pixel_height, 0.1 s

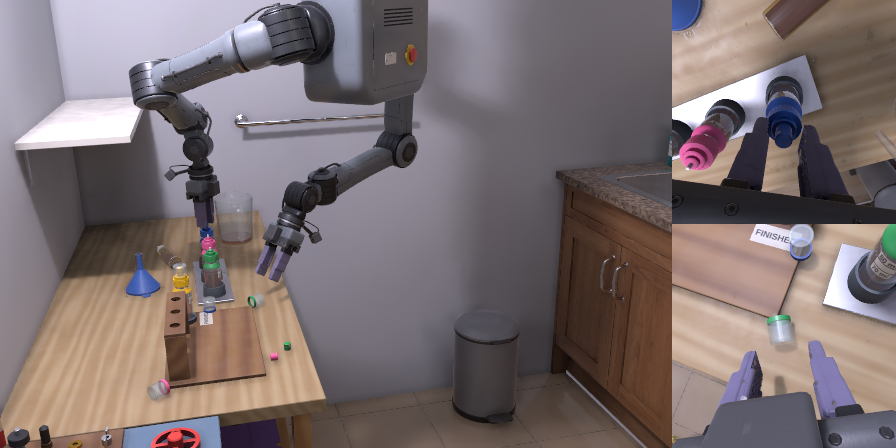R -190 643 1580, -42 83 -37, -66 0 75, 46. L -380 574 1807, 0 100 0, 31 0 95, 30. Base. Camera 717, -1 31 95, 100 3 0

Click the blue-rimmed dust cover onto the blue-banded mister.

R267272074 L204220143 B500500500
